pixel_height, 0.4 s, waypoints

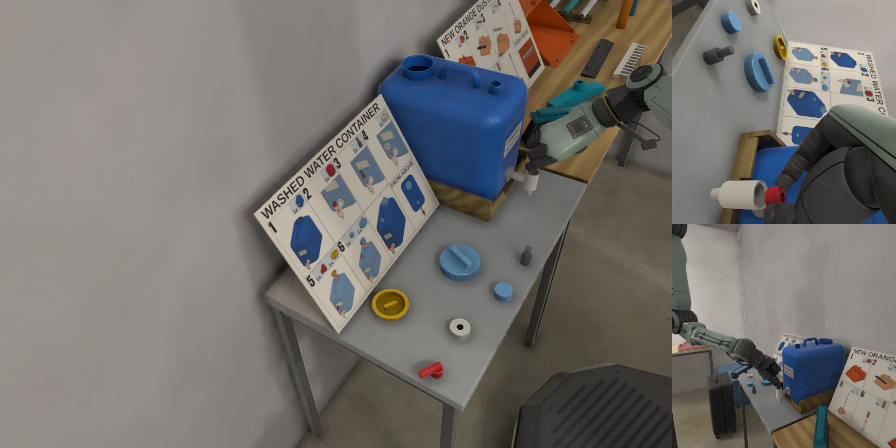R 366 815 945, -31 82 48, -87 -3 -50, 5, tips 20 40 148, 21 74 150, 8 54 75, -13 52 68. Camera 935, -7 71 70, 99 10 0

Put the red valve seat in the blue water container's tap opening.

R536162118500500500495t501504499i501494498m500499500r500499500
